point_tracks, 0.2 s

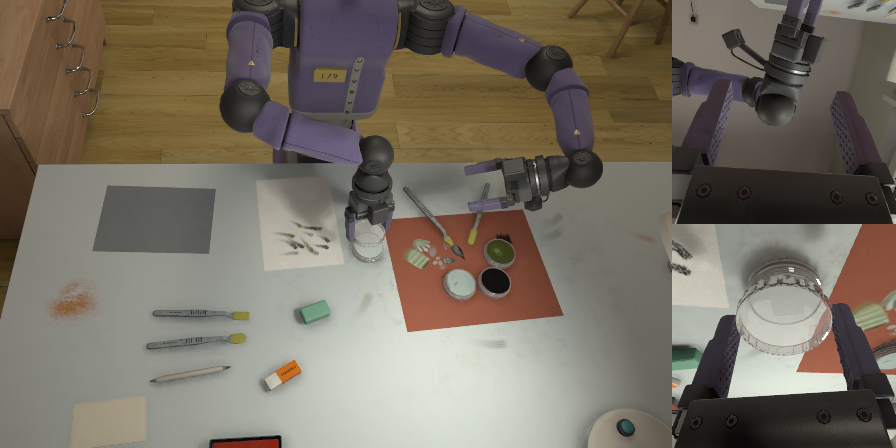R 60 9 1089, -2 69 73, 92 -28 29, 62. L 241 -64 1028, -94 15 30, -4 83 -55, 68. Camera 958, 9 -55 -83
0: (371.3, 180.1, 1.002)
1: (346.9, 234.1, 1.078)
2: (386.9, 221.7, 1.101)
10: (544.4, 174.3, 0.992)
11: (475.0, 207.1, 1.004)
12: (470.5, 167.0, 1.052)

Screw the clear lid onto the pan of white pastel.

0: (371.0, 181.6, 1.005)
1: (349.2, 234.6, 1.082)
2: (384.3, 223.7, 1.103)
